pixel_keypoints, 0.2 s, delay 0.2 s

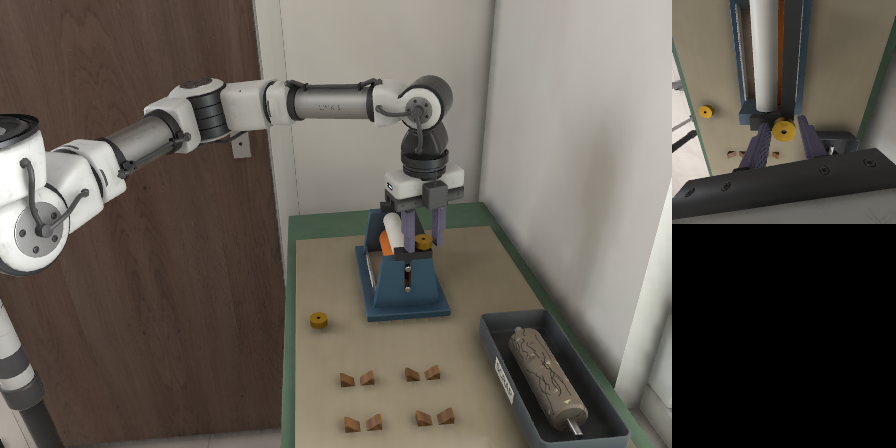R 140 26 855, 6 87 48, 95 -21 25, 38. Base. Camera 583, -5 -88 -48

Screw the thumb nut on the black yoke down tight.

R587420499581536480590509518 B500500500
